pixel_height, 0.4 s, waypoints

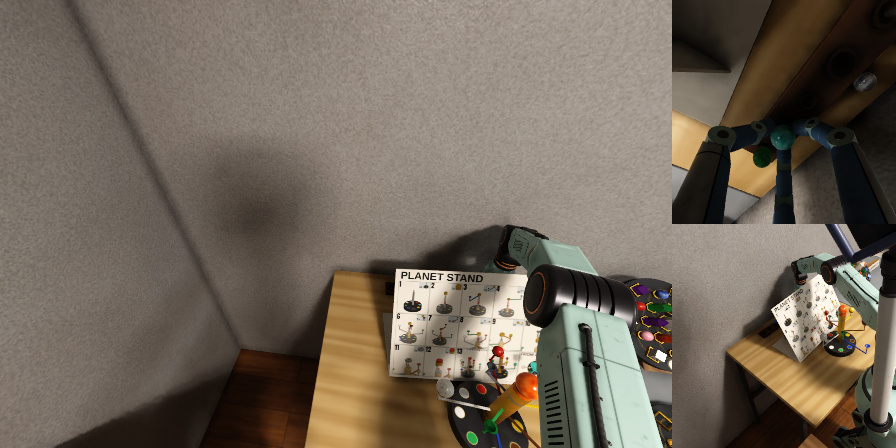R 520 700 516, 4 100 1, 3 -1 100, 23, tips 0 -21 146, 16 10 147, -17 10 146. Base. Camera 733, 0 61 79, 100 0 0

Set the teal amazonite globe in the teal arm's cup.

R498276125500500500485t500503499i495497498m504497498 B500500500
